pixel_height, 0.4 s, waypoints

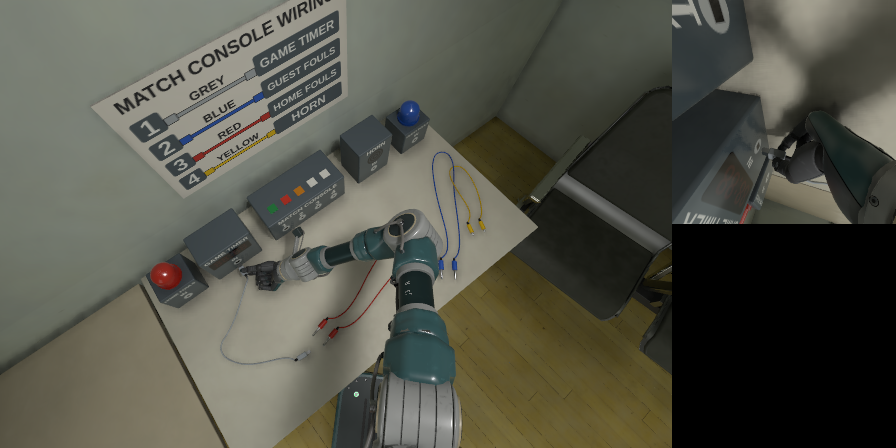R -309 996 257, -100 3 -2, 3 100 -2, 3, tips 16 33 124, 16 57 126, 7 45 65, -10 42 58, -22 41 52. Base. Camera 1042, -4 92 38, 100 4 0

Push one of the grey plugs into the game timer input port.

R245270047500500500497t501507498i501492497r500500500l500500500 B500500500
